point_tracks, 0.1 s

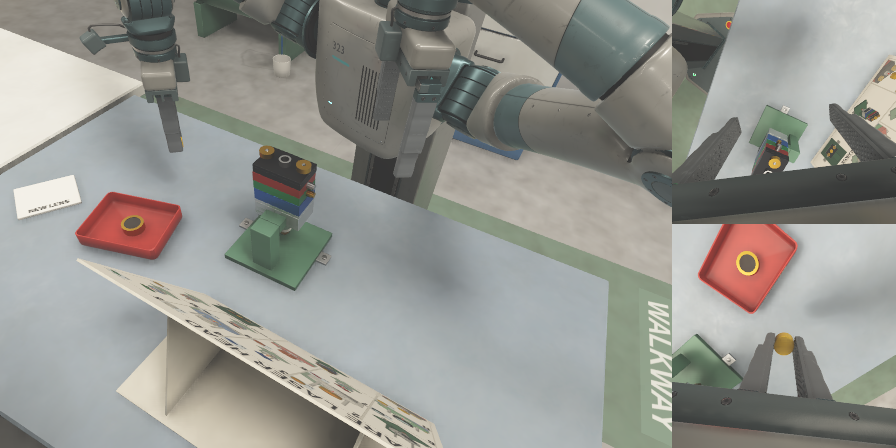R -300 -157 800, -10 68 73, -29 -72 63, 25. L 81 -123 619, -10 68 73, 15 73 -66, 122. Camera 1495, 9 -68 -73
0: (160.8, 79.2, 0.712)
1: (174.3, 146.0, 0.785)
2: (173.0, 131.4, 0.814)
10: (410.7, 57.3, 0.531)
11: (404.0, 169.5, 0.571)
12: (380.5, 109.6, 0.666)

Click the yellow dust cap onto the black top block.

0: (174.9, 71.5, 0.685)
1: (188.5, 137.0, 0.767)
2: (185.3, 130.8, 0.778)
10: (457.8, 73.0, 0.538)
11: (449.5, 184.3, 0.576)
12: (418.8, 120.7, 0.674)
